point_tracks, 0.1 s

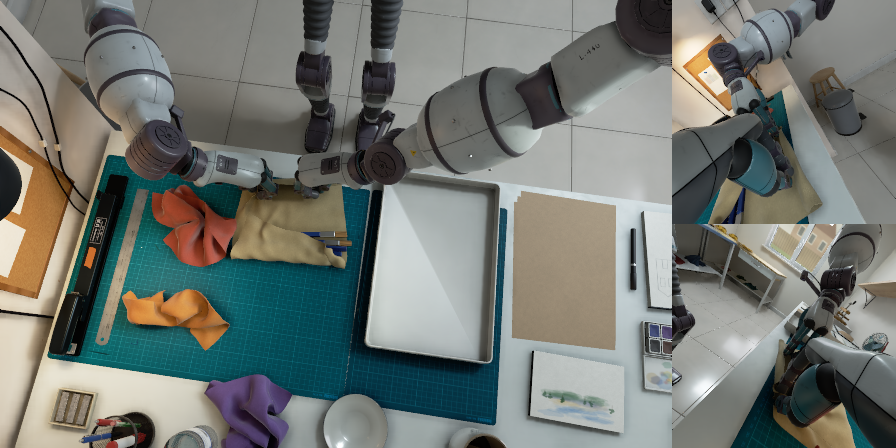R -176 -79 1082, 12 30 95, 99 4 -14, 0, tips 23 51 151, 30 70 153, 6 71 153. L -43 -81 1082, -14 29 95, 99 4 13, 0, tips 20 -50 154, 30 -62 155, 6 -59 154. Base. Camera 1038, 1 -29 -96
0: (237.5, 163.6, 0.969)
1: (249.8, 186.4, 1.083)
2: (258.7, 186.7, 1.081)
3: (0.023, 0.051, 0.151)
4: (0.030, 0.070, 0.153)
5: (0.006, 0.071, 0.153)
10: (321.2, 163.5, 0.968)
11: (319.6, 186.1, 1.083)
12: (310.4, 185.6, 1.080)
13: (0.020, -0.050, 0.154)
14: (0.030, -0.062, 0.155)
15: (0.006, -0.059, 0.154)
base: (0.000, 0.000, 0.000)

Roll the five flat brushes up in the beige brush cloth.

0: (236.7, 163.9, 0.965)
1: (249.7, 186.3, 1.080)
2: (258.6, 186.6, 1.077)
3: (0.023, 0.055, 0.150)
4: (0.030, 0.066, 0.152)
10: (321.2, 163.5, 0.964)
11: (319.6, 185.7, 1.079)
12: (310.4, 185.3, 1.076)
13: (0.022, -0.065, 0.149)
14: (0.029, -0.052, 0.151)
15: (0.006, -0.056, 0.153)
